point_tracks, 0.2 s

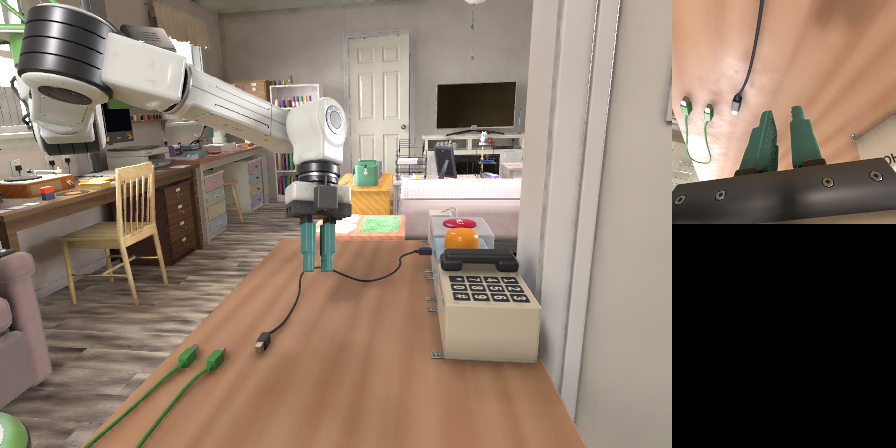R -28 62 694, 0 99 -14, 93 5 36, 18. Base. Camera 1171, -3 -97 -24
0: (317.1, 186.8, 0.711)
1: (305.0, 263.0, 0.687)
2: (328.6, 263.4, 0.701)
base: (0.000, 0.000, 0.000)

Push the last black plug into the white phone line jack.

0: (302.6, 190.6, 0.669)
1: (281.5, 270.6, 0.650)
2: (307.6, 273.0, 0.659)
